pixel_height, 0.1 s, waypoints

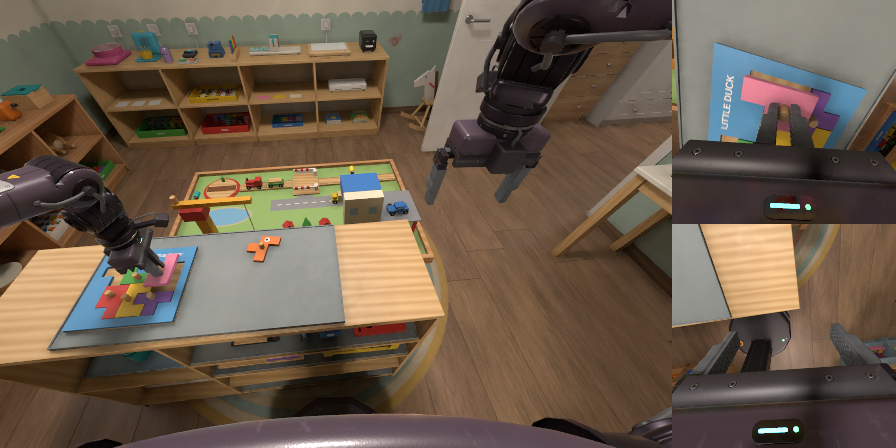R 215 287 311, 0 100 0, 100 0 4, 110. L -450 547 329, 4 100 0, 29 -1 -96, 13. Base. Camera 625, -1 76 65, 100 1 0

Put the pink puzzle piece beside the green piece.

R465194338500500500500 L160271059501500496487 B501500500
